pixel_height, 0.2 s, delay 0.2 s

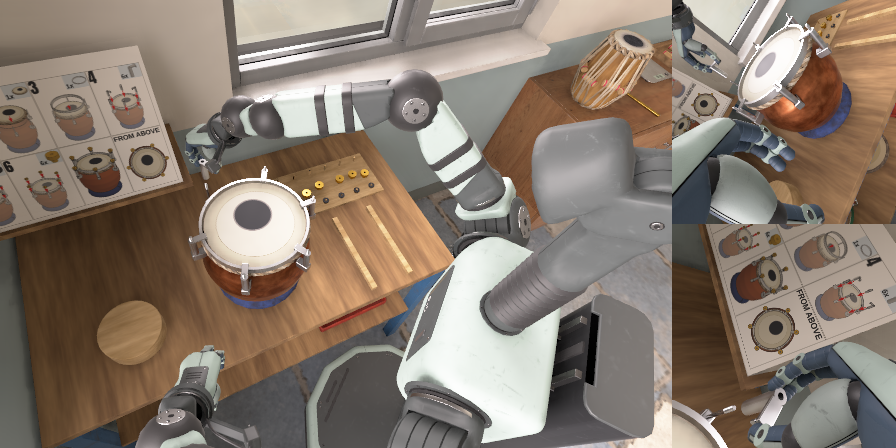R -188 664 559, 0 100 -1, -86 0 51, 30, tips 12 16 104, 20 57 105, 5 60 105, -9 36 47. L -105 690 131, 3 100 0, 9 0 -100, 43, tips 13 -12 105, 20 -67 105, 5 -67 105, -8 -34 55. Base. Camera 1012, 11 83 54, 99 -13 0

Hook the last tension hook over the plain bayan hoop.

R205165346500500500485t499512498i499495499m500493498r500500500 L214382322500500500499t500500500i500500500m500499500r500500500
